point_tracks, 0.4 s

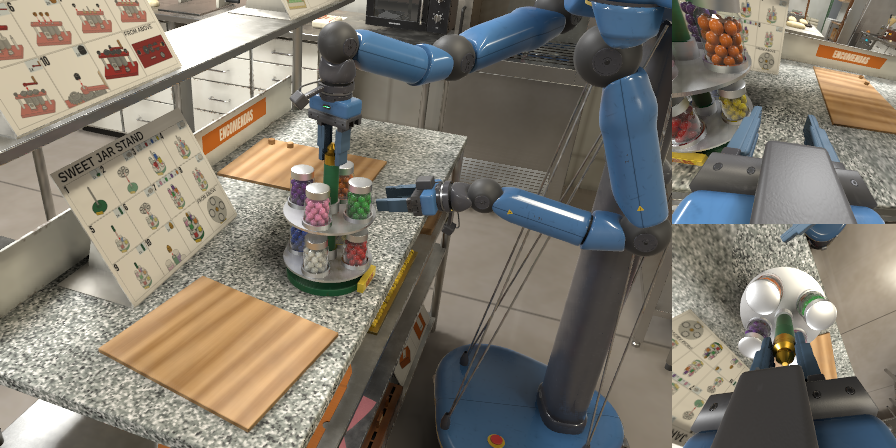R -6 -136 1231, -4 87 50, 77 35 -53, 31. L 117 -59 1413, -91 1 42, 37 -44 82, 61. Base. Camera 1623, 4 -87 -50
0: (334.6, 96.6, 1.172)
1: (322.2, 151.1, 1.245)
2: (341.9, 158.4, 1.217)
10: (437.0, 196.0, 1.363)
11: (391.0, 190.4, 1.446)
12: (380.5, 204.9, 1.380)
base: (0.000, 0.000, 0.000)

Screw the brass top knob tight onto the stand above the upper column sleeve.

0: (334.4, 96.2, 1.171)
1: (319.2, 149.8, 1.248)
2: (344.7, 159.3, 1.213)
